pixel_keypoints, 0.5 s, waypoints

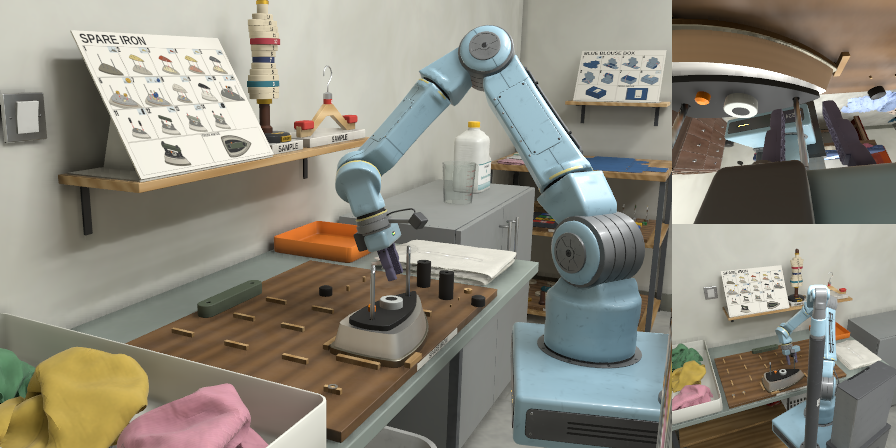R 106 94 1346, 33 94 8, 33 -19 93, 39. Base. Camera 513, 0 -98 -22

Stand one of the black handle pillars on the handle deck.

R562474583577561585583550581 B500500500
